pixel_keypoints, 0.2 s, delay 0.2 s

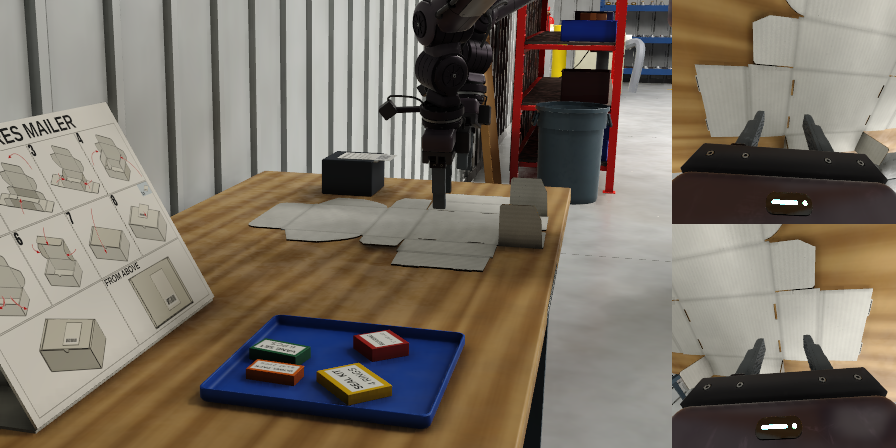R 249 -118 1812, -5 100 3, 25 -2 97, 55. L 175 -50 1532, 5 90 42, 24 -42 87, 55. Base. Camera 400, 0 -97 -23

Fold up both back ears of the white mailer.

R589338520583430527589427526 L552378513558473506548494505
